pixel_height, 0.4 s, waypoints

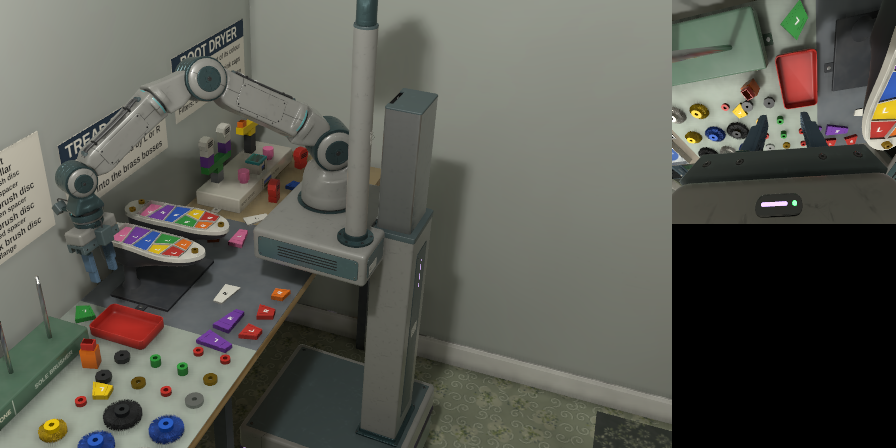R -490 973 1367, 14 99 -7, 43 0 90, 46. Base. Camera 1174, 2 52 85, 100 -3 0

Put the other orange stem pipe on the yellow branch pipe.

R087319127504460515500 B500500500
